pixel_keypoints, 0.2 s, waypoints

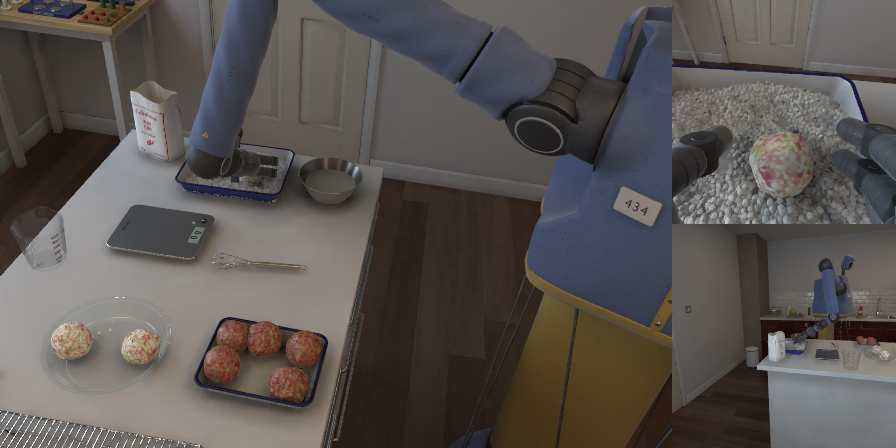R -231 -161 1645, 9 -7 99, 99 14 -8, 89, tips 0 -56 177, 15 55 178, -15 55 178. Base. Camera 1890, 6 -78 -62

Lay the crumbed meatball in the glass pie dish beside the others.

R402424513401422512427427513t500519500i500480500m500480500 B500500500
